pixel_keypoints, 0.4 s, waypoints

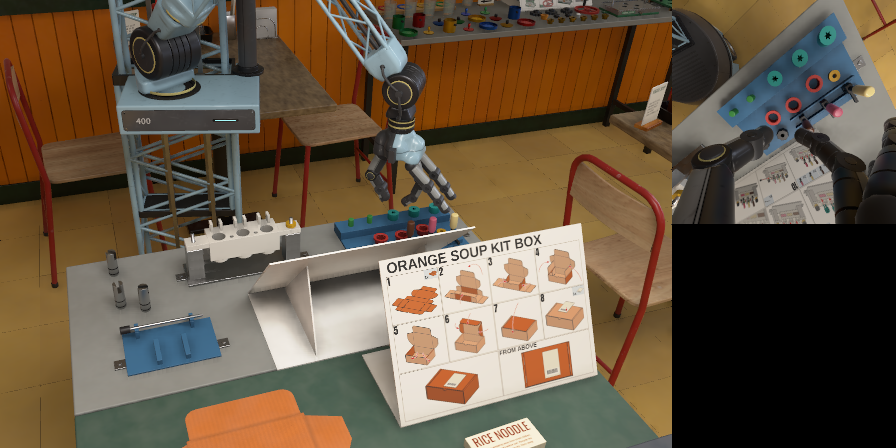R 141 -68 1649, -2 82 57, 93 22 -29, 28, tips 0 -27 176, 30 125 157, 0 25 178, -30 125 157. Base. Camera 1786, 3 -83 -55

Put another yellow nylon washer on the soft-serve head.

R587387513571454506593453517t500499500i500500500m500500500r500500500 B500500500
